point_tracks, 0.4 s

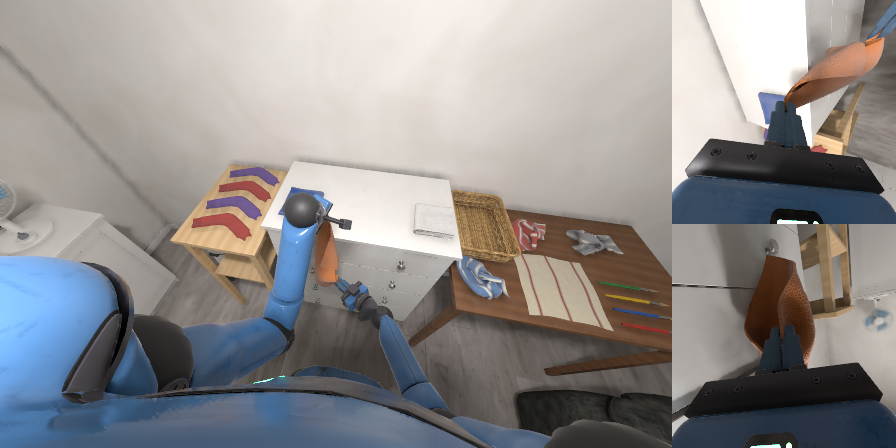R 9 231 890, -63 -35 69, -74 52 -42, 7. L -40 -22 693, 13 3 99, -48 88 4, 2. Base. Head 11 52. Camera 1117, 0 -62 -78
0: (358.7, 298.6, 0.807)
1: (339.8, 279.0, 0.896)
2: (334.9, 283.3, 0.885)
10: (313.0, 213.0, 0.574)
11: (320.2, 219.1, 0.693)
12: (323.7, 212.7, 0.692)
base: (0.000, 0.000, 0.000)
head: (0.200, 0.900)

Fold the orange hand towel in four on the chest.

0: (358.6, 299.6, 0.803)
1: (339.6, 280.8, 0.894)
2: (335.8, 284.0, 0.886)
10: (313.1, 213.9, 0.577)
11: (321.0, 220.1, 0.696)
12: (322.5, 213.8, 0.696)
